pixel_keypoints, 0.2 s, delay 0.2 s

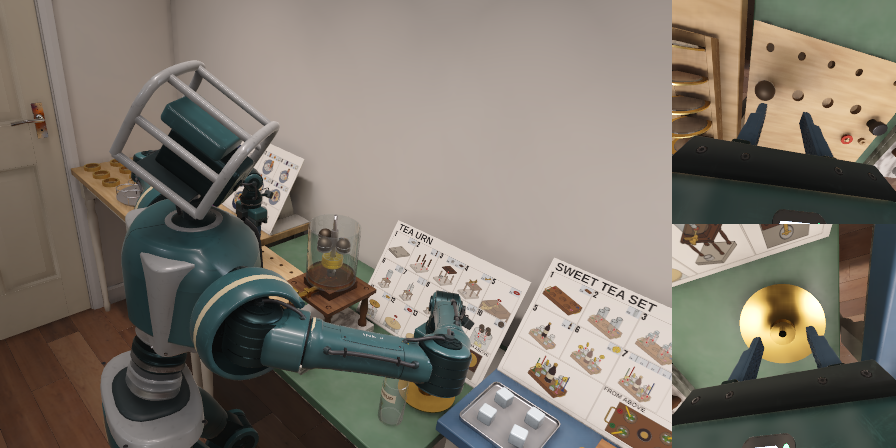R 231 367 1195, -7 89 46, 68 37 -63, 60. L -277 48 1612, -8 89 45, 68 37 -63, 47. Base. Camera 907, 7 -89 -45

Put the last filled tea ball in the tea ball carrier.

R601666500 L410477524416531524404519523
